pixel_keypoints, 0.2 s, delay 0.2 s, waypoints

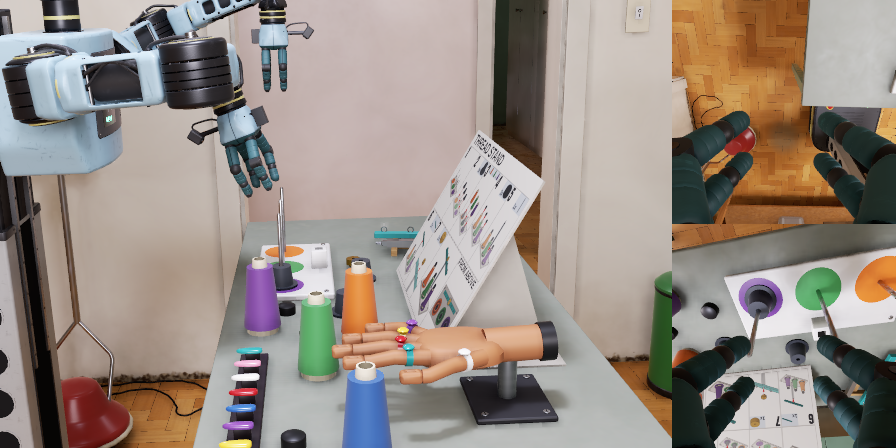R -133 -75 1467, 36 91 22, 12 -27 95, 48, tips 19 -32 131, 19 32 131, -19 32 131, -19 -32 131. L -138 -321 1904, 2 96 27, 6 27 -96, 50, tips 19 33 131, 19 -33 131, -19 -33 131, -19 33 131. Base. Camera 510, -3 -96 -27

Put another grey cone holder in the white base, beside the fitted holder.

R423349458446455454454441460t500499501i500500500m500500500r500500500 L437210500439292500439287500t500500500i500500500m500500500r500500500 B500500500
